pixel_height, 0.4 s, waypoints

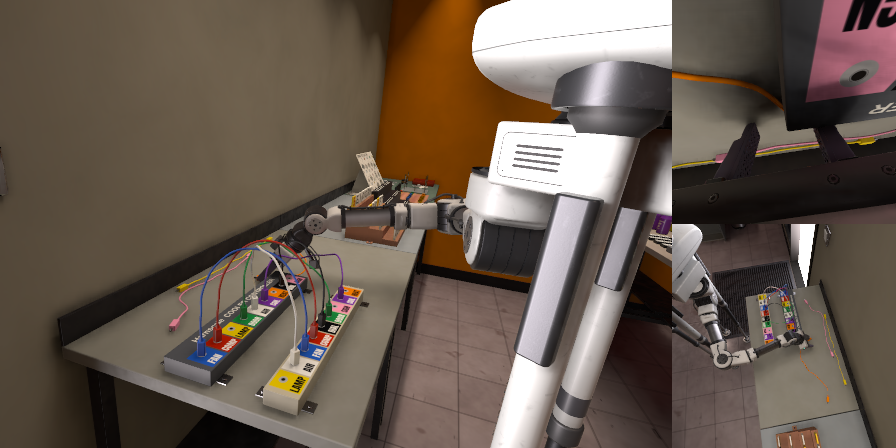R -168 431 951, -60 79 11, -17 0 -98, 58. Base. Camera 449, 2 27 96, 100 -8 0

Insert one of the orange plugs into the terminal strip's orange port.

R265272018500500500455 B500500500
